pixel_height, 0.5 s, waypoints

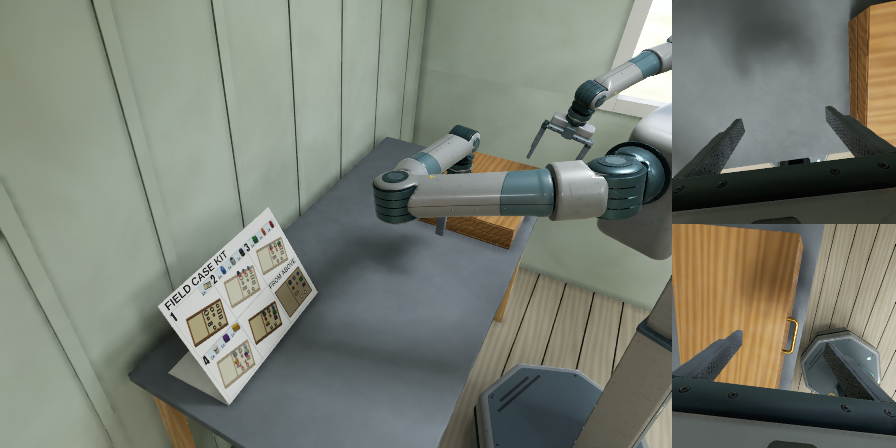R 720 835 1434, -19 98 11, 85 21 -49, 128. L 336 867 1164, 0 100 0, 53 0 85, 128. Base. Camera 1045, 0 61 80, 100 0 0

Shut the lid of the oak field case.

R548162212500500500501 L448218178500500500499 B500500500
